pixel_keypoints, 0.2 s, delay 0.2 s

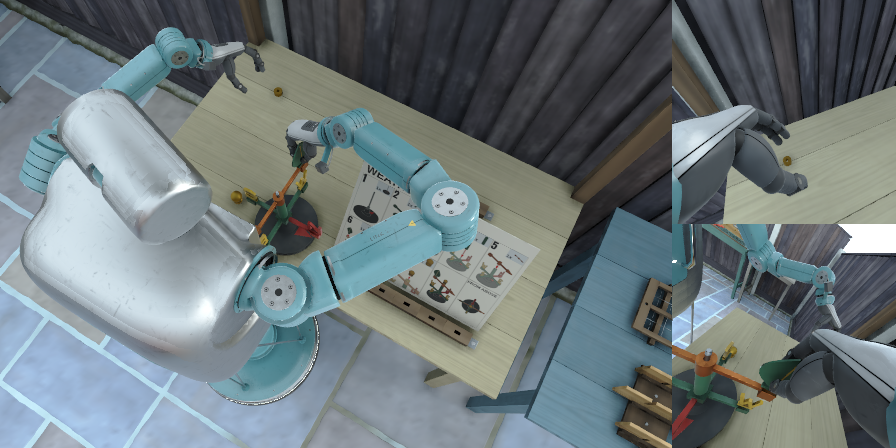R -84 -160 1171, -14 43 89, -76 -63 18, 4, tips 16 36 124, 24 52 126, 8 57 124. L -222 -382 1309, 44 53 72, -49 82 -30, 59, tips 15 -9 124, 24 -84 125, 6 -84 125. Base. Camera 1266, -1 -35 -94

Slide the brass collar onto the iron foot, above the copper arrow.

R474334488476392487461373492t499488500i500519499m500512501 L418233556424298566442265565t500500500i500500500m500500500 B500500500
